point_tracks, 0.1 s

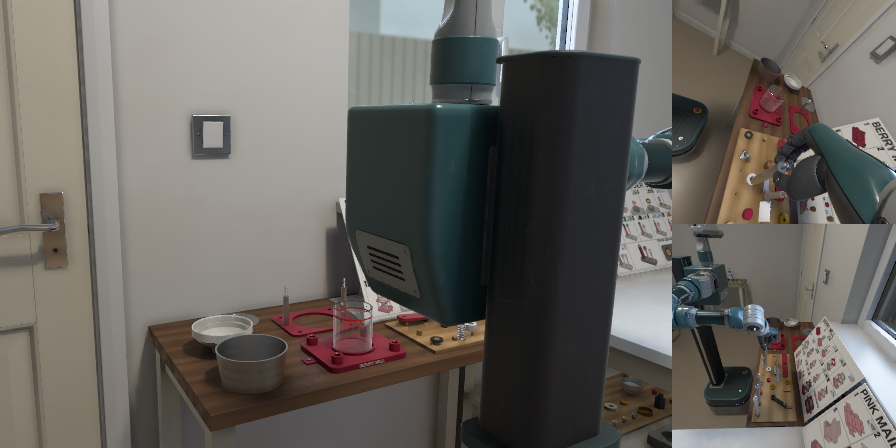R 303 61 1193, -1 98 17, -99 1 -12, 7, tips 15 36 124, 24 59 125, 6 56 125, -10 42 56, -22 41 52. Base. Camera 445, 2 -98 -18
0: (483.3, 195.3, 1.172)
1: (486.4, 252.3, 1.194)
2: (473.9, 252.6, 1.191)
3: (0.015, 0.036, 0.124)
4: (0.024, 0.059, 0.125)
5: (0.006, 0.056, 0.125)
6: (-0.010, 0.042, 0.056)
7: (-0.022, 0.041, 0.052)
base: (0.000, 0.000, 0.000)

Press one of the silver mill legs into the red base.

0: (459.2, 191.3, 1.156)
1: (460.9, 249.2, 1.178)
2: (451.5, 249.3, 1.175)
3: (0.015, 0.045, 0.121)
4: (0.023, 0.054, 0.123)
5: (0.006, 0.053, 0.123)
6: (-0.010, 0.043, 0.056)
7: (-0.022, 0.042, 0.051)
